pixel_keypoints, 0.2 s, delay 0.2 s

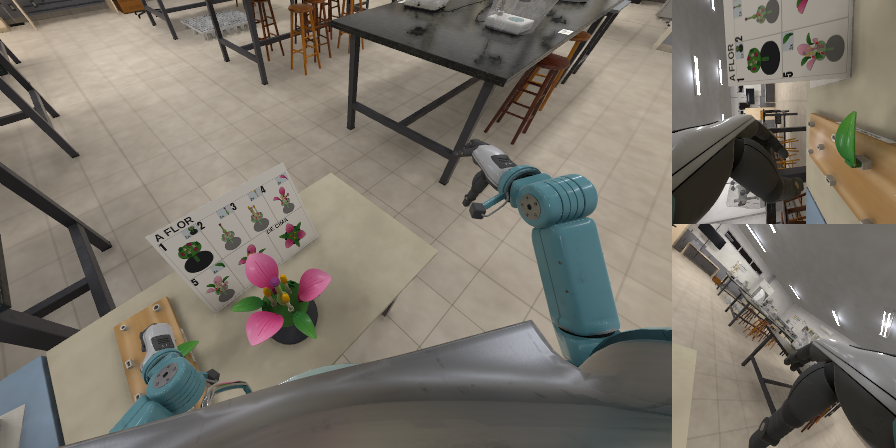R 295 -108 568, -2 14 99, -5 -99 14, 96, tips 15 -12 123, 21 106 124, 4 106 125. L -438 297 573, -71 53 46, 34 84 -43, 21, tips 15 -22 124, 15 -72 125, 7 -44 74. Base. Head -13 53. Camera 1537, 0 -60 -80

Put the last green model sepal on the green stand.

R661396501i500500500 L348656609329712565324685569t500500500i500500500m500501500
